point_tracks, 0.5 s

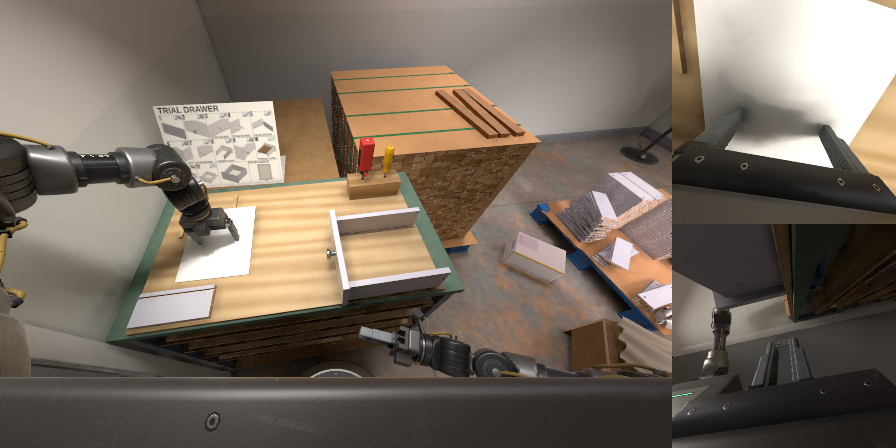R 71 272 556, -97 -19 15, 0 61 79, 17. L -381 48 724, -1 62 79, 99 -10 9, 104. Base. Head 0 52. Camera 1515, 0 -61 -79
0: (413.1, 345.5, 0.538)
1: (364.5, 330.7, 0.541)
2: (362.9, 334.1, 0.570)
10: (199.8, 213.7, 0.630)
11: (236.9, 235.7, 0.730)
12: (197.2, 239.9, 0.719)
base: (0.000, 0.000, 0.000)
head: (0.000, 0.909)

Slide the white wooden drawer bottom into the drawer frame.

0: (413.1, 345.6, 0.538)
1: (364.5, 330.8, 0.541)
2: (362.9, 334.2, 0.570)
10: (205.6, 214.1, 0.636)
11: (241.9, 234.9, 0.738)
12: (202.4, 240.5, 0.724)
